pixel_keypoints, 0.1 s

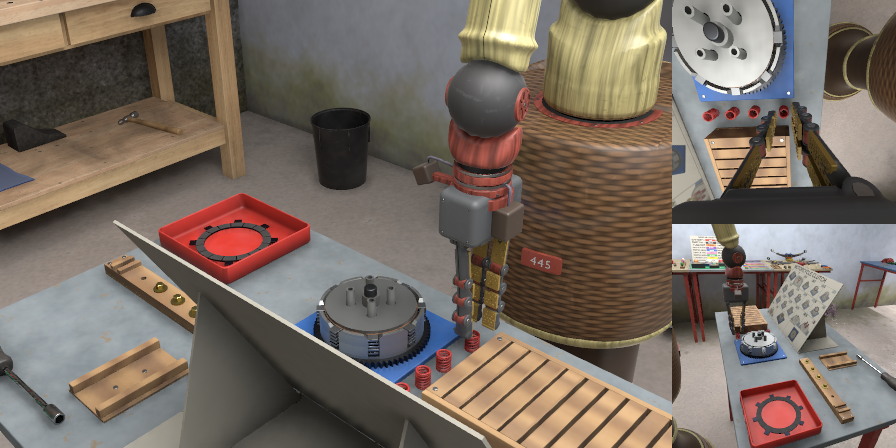R 166 110 959, 3 87 49, 70 -37 60, 24. Camera 620, -3 -87 -49

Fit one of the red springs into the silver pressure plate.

R640511503
